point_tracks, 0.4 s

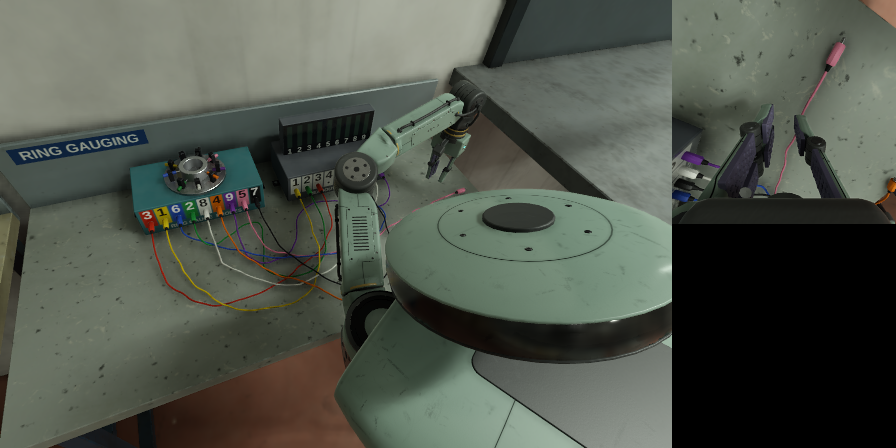R 303 -151 1091, -9 65 76, 77 52 -36, 23. Base. Camera 792, 8 -64 -76
0: (449.3, 139.4, 1.001)
1: (430.1, 169.1, 1.099)
2: (442.7, 175.9, 1.083)
base: (0.000, 0.000, 0.000)

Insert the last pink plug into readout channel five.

0: (475.5, 145.4, 1.024)
1: (456.3, 172.7, 1.127)
2: (465.6, 181.6, 1.104)
